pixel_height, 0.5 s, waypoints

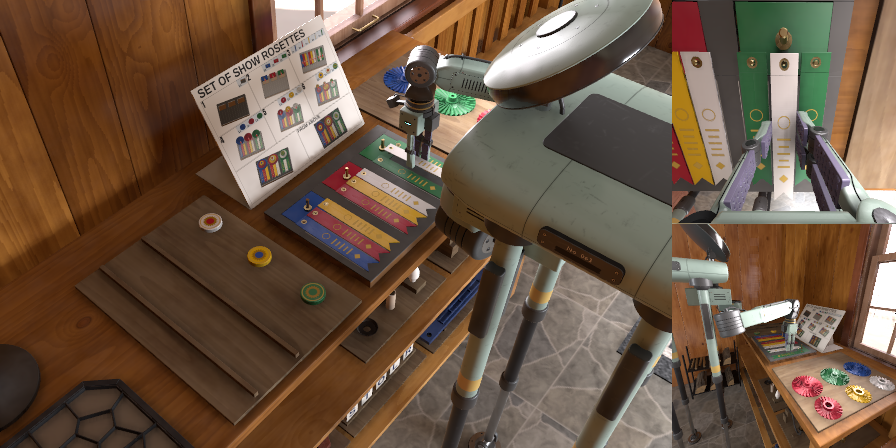R 191 1075 1253, 3 100 -3, 65 0 76, 29. Base. Camera 1132, 0 72 69, 100 0 0

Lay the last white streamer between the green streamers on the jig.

R414157049500500500499 B500500500
